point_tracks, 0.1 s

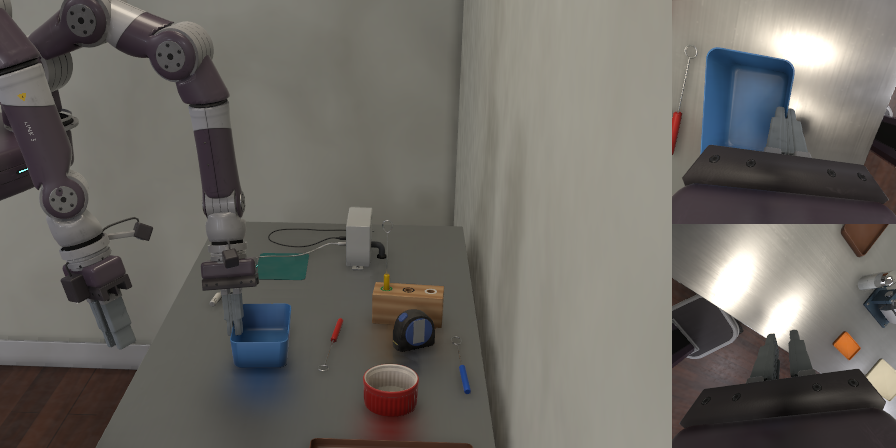R -316 165 1347, 28 92 28, 68 2 -73, 18. L -180 185 1646, 8 100 5, -100 8 3, 2. Base. Camera 817, 0 -93 -36
0: (89.7, 261.1, 1.313)
1: (111.9, 334.5, 1.361)
2: (125.2, 337.3, 1.332)
10: (228.0, 260.0, 1.640)
11: (227.8, 327.3, 1.646)
12: (240.1, 326.4, 1.645)
base: (0.000, 0.000, 0.000)

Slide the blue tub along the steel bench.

0: (89.8, 261.2, 1.313)
1: (112.0, 334.5, 1.361)
2: (125.3, 337.4, 1.332)
10: (229.5, 259.0, 1.649)
11: (230.0, 325.9, 1.655)
12: (241.1, 325.0, 1.654)
